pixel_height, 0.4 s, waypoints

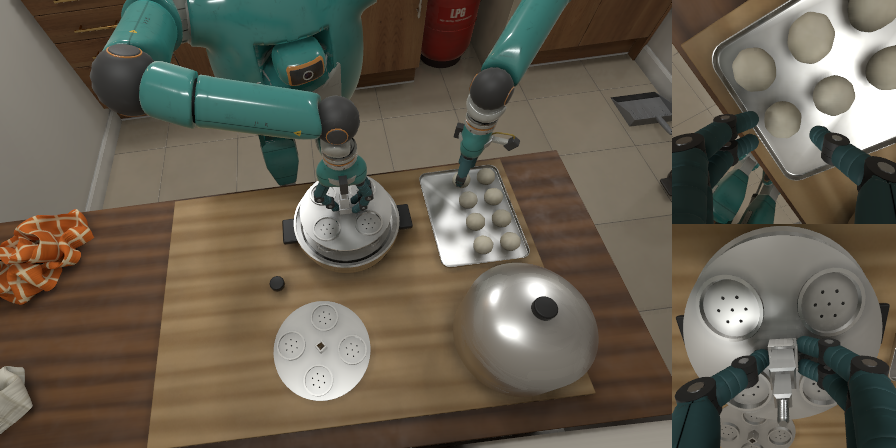R -29 677 437, 1 100 0, 99 -1 10, 22, tips 0 -21 145, 12 19 146, -12 19 146. L 241 742 557, 0 100 0, -41 0 -91, 46, tips 0 32 145, 12 -31 147, -12 -31 146. Base. Camera 805, -6 86 50, 100 7 0

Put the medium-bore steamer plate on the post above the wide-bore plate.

R344202132500499501512t500494500i500507500m500506500 L461176039500500500487t500492500i500508499m500508500 B500500500
